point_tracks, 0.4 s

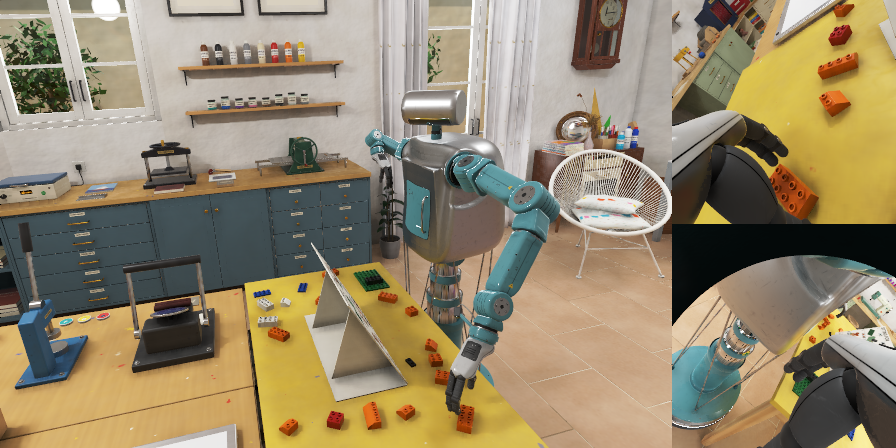R 230 -191 1946, 4 94 32, 26 30 -92, 96, tips 15 -12 123, 21 106 124, 4 106 125. L 293 397 969, 5 94 34, 66 -29 70, 76, tips 15 -1 124, 21 -92 125, 4 -92 125. Base. Camera 756, -5 -94 -33
0: (384.2, 156.3, 1.907)
1: (379.8, 179.4, 2.000)
2: (389.0, 184.7, 1.893)
3: (0.015, -0.012, 0.123)
4: (0.021, 0.106, 0.124)
5: (0.004, 0.106, 0.125)
10: (464.0, 351.0, 0.928)
11: (470.1, 382.8, 1.002)
12: (451.7, 406.5, 0.935)
13: (0.015, -0.001, 0.124)
14: (0.021, -0.092, 0.125)
15: (0.004, -0.092, 0.125)
base: (0.000, 0.000, 0.000)

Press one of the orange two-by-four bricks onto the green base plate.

0: (384.1, 156.3, 1.907)
1: (379.8, 179.4, 2.000)
2: (388.9, 184.7, 1.893)
10: (468.3, 358.4, 0.902)
11: (468.2, 389.1, 0.982)
12: (461.9, 418.2, 0.901)
